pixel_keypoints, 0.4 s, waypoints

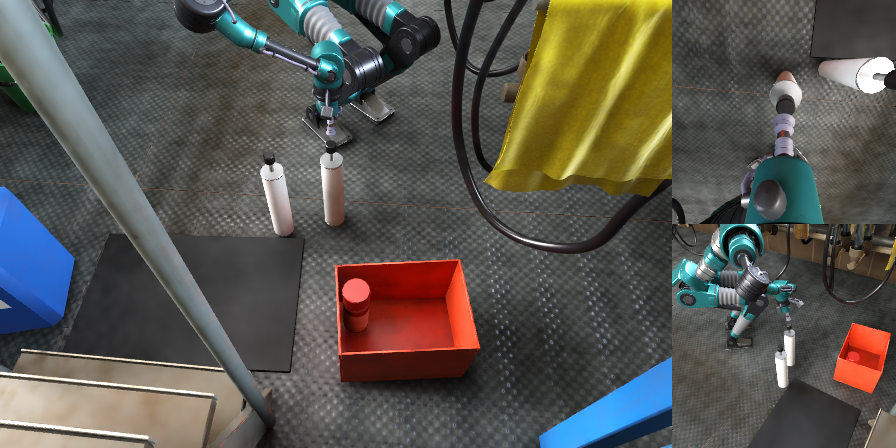R -12 -225 1132, 4 73 69, -98 17 -13, 40. Camera 1155, -3 -58 -82

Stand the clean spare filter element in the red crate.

R492294501506359501482364502
